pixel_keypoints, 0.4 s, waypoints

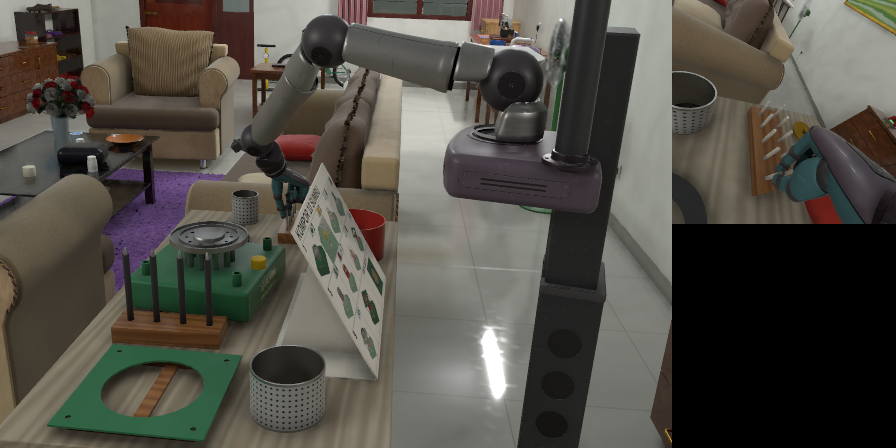R -124 -31 1770, -4 93 35, 66 -24 71, 0, tips 15 36 125, 17 53 126, 6 44 71, -10 41 63, -22 39 56. Base. Camera 666, 3 -94 -35

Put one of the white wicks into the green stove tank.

R451405497446476496454472499t501509498i501492497m500500495r500501496l501502497
